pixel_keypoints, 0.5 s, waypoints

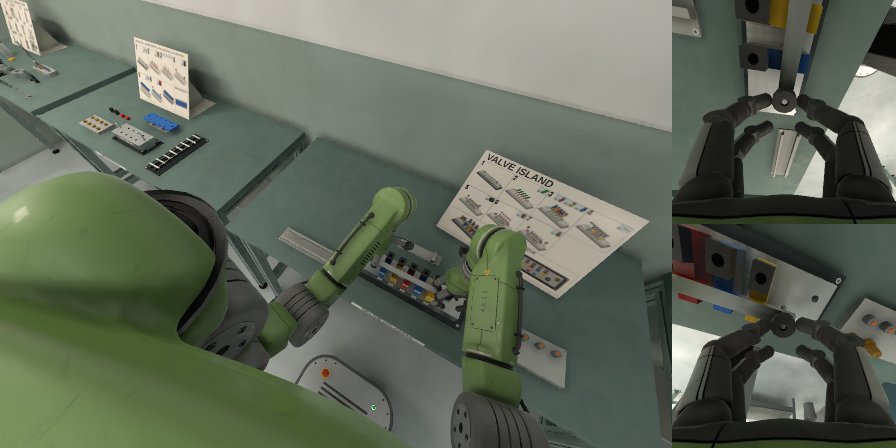R 311 208 676, -2 65 76, 99 13 -9, 26, tips 18 -21 147, 18 21 146, -18 22 146, -18 -21 147. L 105 94 756, -9 54 84, -40 75 -52, 26, tips 18 21 147, 18 -21 147, -18 -21 147, -18 22 146. Base. Camera 774, 0 -57 -82

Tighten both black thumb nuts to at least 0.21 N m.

R630580500605608502615614499t500512496i500485495m500486496r500516495 L543515501532547510536538495t500485494i500520493m500519493r500481493
